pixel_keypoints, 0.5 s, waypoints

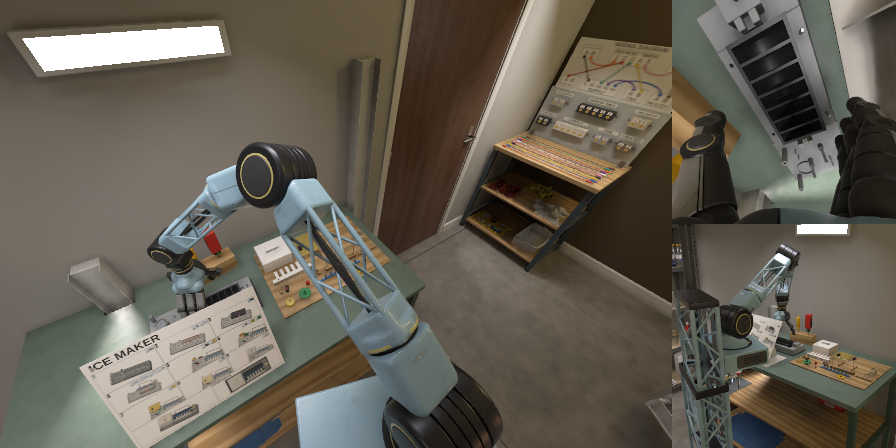R -473 263 922, 0 72 69, 9 69 -72, 152, tips 0 -93 176, 30 91 178, 0 91 178, -30 91 178. Base. Camera 928, 0 -73 -69

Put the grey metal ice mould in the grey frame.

R356581507366582498373640515t500500500i500499500m500500500r500500500
